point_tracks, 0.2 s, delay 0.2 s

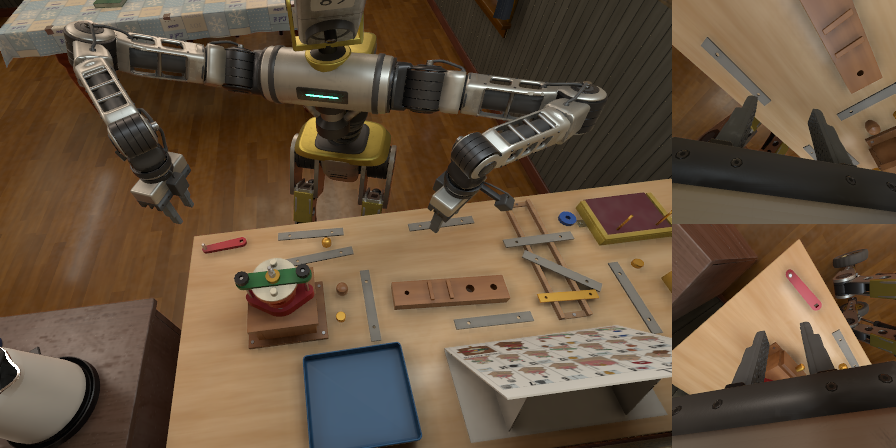R -333 -30 778, 4 57 82, 29 -79 54, 36. L 239 -14 788, 2 48 88, -73 61 -32, 58. Base. Camera 827, -4 -57 -82
0: (156.0, 170.9, 0.679)
1: (174.0, 219.5, 0.762)
2: (187.7, 199.4, 0.793)
10: (459.3, 185.0, 0.683)
11: (432.5, 227.4, 0.776)
12: (455.1, 205.9, 0.801)
base: (0.000, 0.000, 0.000)

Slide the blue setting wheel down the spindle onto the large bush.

0: (156.0, 171.0, 0.679)
1: (173.9, 219.5, 0.762)
2: (187.6, 199.4, 0.793)
10: (503.7, 177.6, 0.710)
11: (476.0, 222.1, 0.799)
12: (491.3, 198.3, 0.829)
